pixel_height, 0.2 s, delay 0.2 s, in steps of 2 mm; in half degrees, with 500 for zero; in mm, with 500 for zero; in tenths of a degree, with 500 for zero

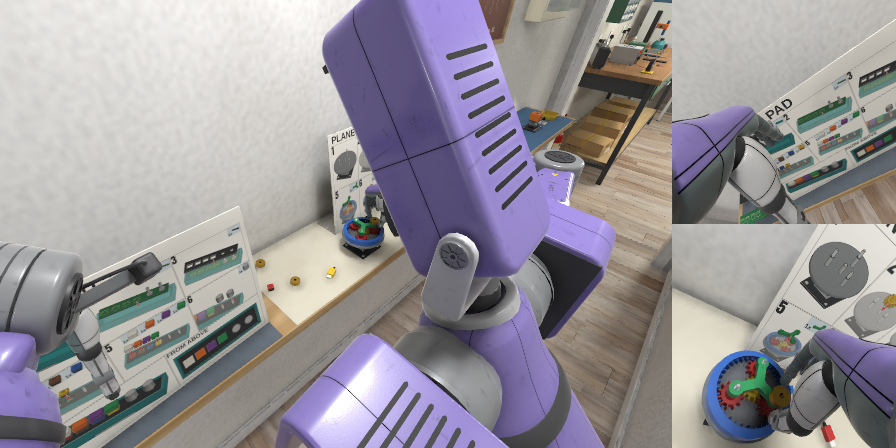R 122 567 771, 0 100 0, -49 0 87, 19, tips 12 23 124, 16 71 126, 7 43 68, -10 40 60. L -276 370 227, 0 100 0, 76 0 -65, 96, tips 15 12 123, 21 -106 124, 4 -106 125, -13 -107 122. Base. Camera 1544, 2 61 80, 100 -3 0

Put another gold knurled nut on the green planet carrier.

R373213497500499500504t502498500i500502500m500500505r500500506 L087354587 B500500500
